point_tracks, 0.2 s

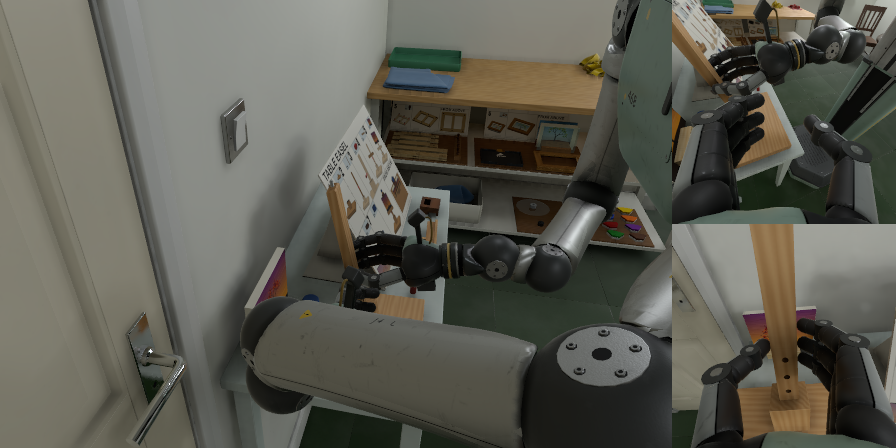R 35 72 886, -96 7 28, 21 -52 83, 30, tips 0 -25 144, 23 23 146, 0 23 146, -23 23 146. L 71 133 721, 54 -10 84, 82 30 -49, 46, tips 0 33 145, 23 -31 147, 0 -31 147, -23 -31 147. Base. Camera 727, 0 -84 -54
0: (424.3, 260.9, 0.852)
1: (352.6, 273.0, 0.865)
2: (357.6, 255.9, 0.907)
3: (0.000, -0.025, 0.144)
4: (0.023, 0.023, 0.146)
5: (0.000, 0.023, 0.146)
6: (-0.023, 0.023, 0.146)
10: (340.3, 341.4, 0.621)
11: (405.7, 325.8, 0.705)
12: (365.6, 307.5, 0.738)
13: (0.000, 0.033, 0.145)
14: (0.023, -0.031, 0.147)
15: (0.000, -0.031, 0.147)
16: (-0.023, -0.031, 0.147)
base: (0.000, 0.000, 0.000)

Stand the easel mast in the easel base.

0: (426.9, 261.0, 0.851)
1: (354.2, 275.9, 0.858)
2: (360.7, 253.6, 0.913)
3: (0.000, -0.033, 0.144)
4: (0.023, 0.030, 0.146)
5: (0.000, 0.031, 0.146)
6: (-0.023, 0.031, 0.146)
10: (340.3, 341.4, 0.621)
11: (405.8, 325.7, 0.705)
12: (365.5, 307.4, 0.738)
16: (-0.023, -0.032, 0.147)
